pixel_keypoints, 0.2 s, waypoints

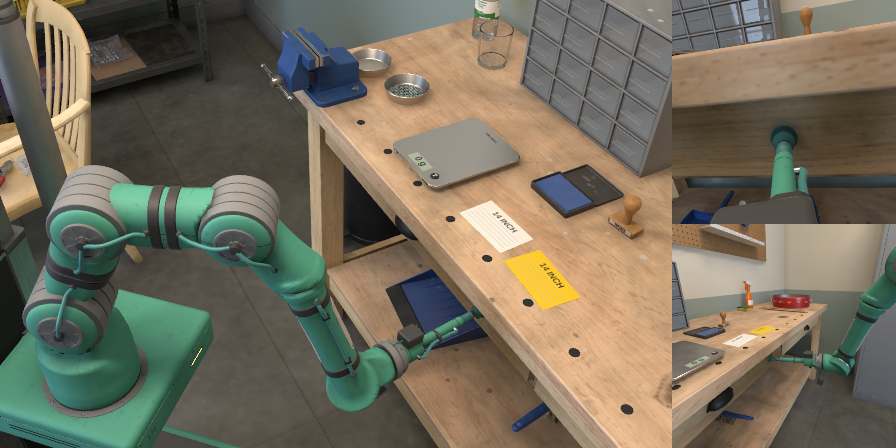R 271 160 1462, 80 -33 50, 60 51 -62, 40. Camera 1865, 0 -75 -67

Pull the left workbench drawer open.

R600663503644619494651629511
